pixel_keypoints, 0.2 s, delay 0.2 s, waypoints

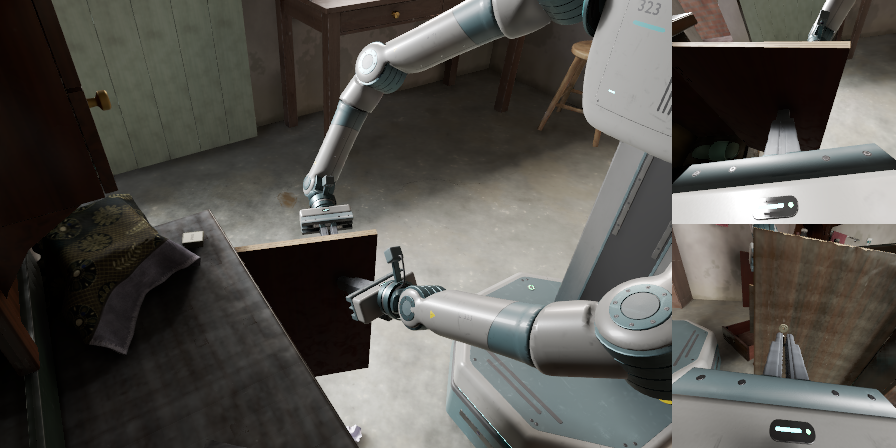R 0 97 1101, 18 77 -61, -98 11 -14, 6. L 17 125 993, -50 -4 86, 81 -37 45, 0. Camera 1268, 0 -78 -62

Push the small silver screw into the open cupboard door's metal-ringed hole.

R492506488505564487497567487 L539602499513583501502591498
